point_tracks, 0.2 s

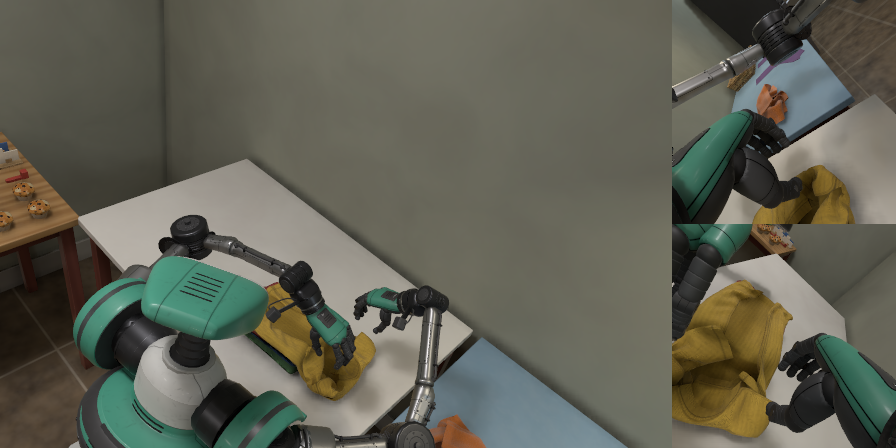R 84 257 1398, -28 70 66, -74 -59 31, 42, tips 15 18 124, 21 76 125, 4 75 125, -12 76 122, -27 78 109. L -17 321 1282, 0 79 62, -80 -37 48, 42, tips 15 -19 124, 21 -75 125, 4 -75 125, -12 -76 122, -28 -77 109. Base. Camera 1197, 18 -77 -61
0: (382.7, 293.2, 1.319)
1: (376.1, 329.0, 1.389)
2: (358.1, 313.6, 1.408)
3: (0.015, 0.018, 0.124)
4: (0.021, 0.076, 0.125)
5: (0.004, 0.075, 0.125)
6: (-0.012, 0.076, 0.122)
7: (-0.027, 0.078, 0.109)
10: (327.3, 323.0, 1.208)
11: (317.7, 350.3, 1.297)
12: (338.0, 362.9, 1.267)
13: (0.015, -0.019, 0.124)
14: (0.021, -0.075, 0.125)
15: (0.004, -0.075, 0.125)
16: (-0.012, -0.076, 0.122)
17: (-0.028, -0.077, 0.109)
base: (0.000, 0.000, 0.000)

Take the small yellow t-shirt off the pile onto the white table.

0: (382.8, 293.3, 1.319)
1: (376.3, 329.1, 1.388)
2: (358.2, 313.6, 1.408)
3: (0.015, 0.017, 0.124)
6: (-0.013, 0.076, 0.122)
10: (327.3, 323.1, 1.208)
11: (317.8, 350.3, 1.297)
12: (338.0, 363.0, 1.267)
